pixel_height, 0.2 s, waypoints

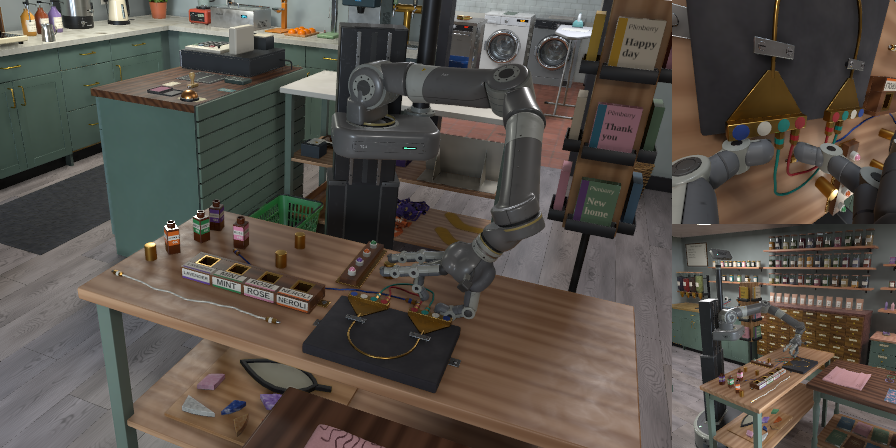R 237 696 1099, -49 85 19, -79 -52 31, 20, tips 0 -23 158, 30 123 159, 0 21 160, -30 124 157. Base. Camera 746, 2 42 91, 100 -5 0

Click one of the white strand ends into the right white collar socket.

R423293073500494500502t500499500i500502498m500501500r500500500 B500500500
